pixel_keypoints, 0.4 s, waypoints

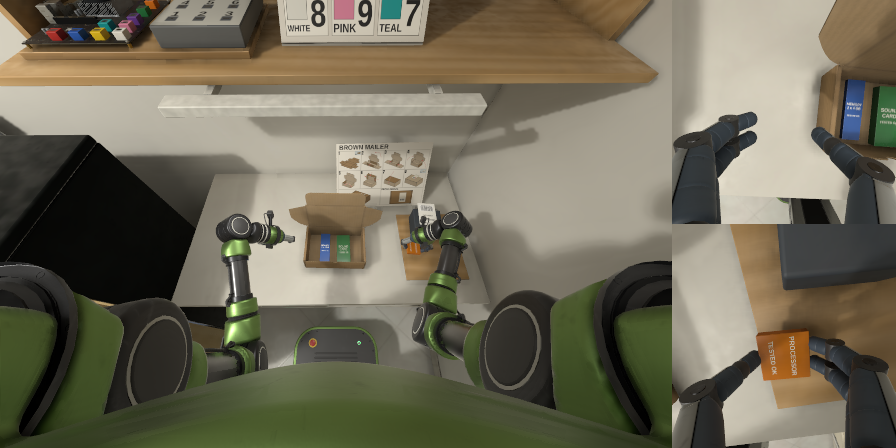R 327 97 942, 1 44 90, 100 7 -4, 49, tips 0 -33 145, 12 33 147, -12 33 147. L -214 62 845, 0 21 98, 100 2 -1, 59, tips 0 39 145, 12 -37 146, -12 -37 146. Base. Head 0 60. Camera 924, 0 -50 -87

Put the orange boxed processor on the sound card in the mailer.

R576511417560530426573531427t500513497i500487498m500488498 L434516500t500500500i500500500m500500500 B500500500
